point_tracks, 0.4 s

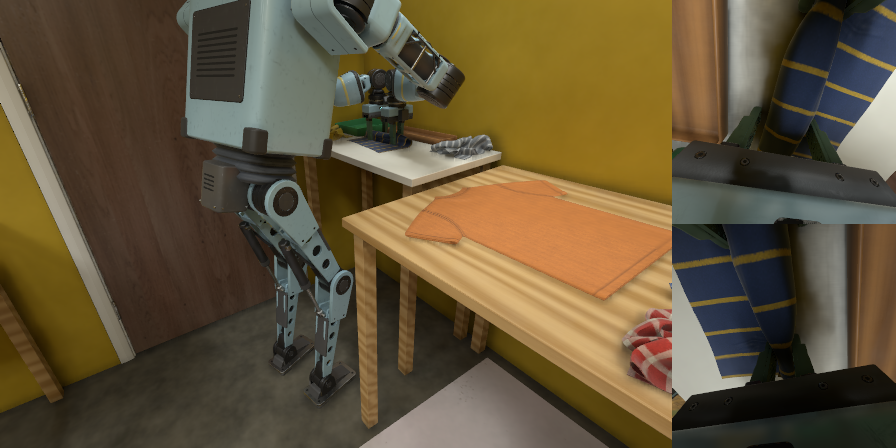R 222 -308 1288, 5 89 45, 85 -28 45, 21. L 165 -352 1388, 6 90 44, -85 27 -44, 61. Base. Camera 1127, -6 -89 -44
0: (396.1, 105.5, 1.234)
1: (391.0, 140.4, 1.279)
2: (399.6, 138.5, 1.297)
10: (376.3, 102.6, 1.335)
11: (368.2, 136.0, 1.370)
12: (384.6, 132.7, 1.406)
base: (0.000, 0.000, 0.000)

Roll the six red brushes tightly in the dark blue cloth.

0: (396.5, 105.8, 1.235)
1: (391.5, 140.7, 1.280)
2: (399.9, 138.8, 1.297)
10: (376.6, 102.6, 1.335)
11: (368.9, 135.8, 1.371)
12: (384.4, 132.7, 1.405)
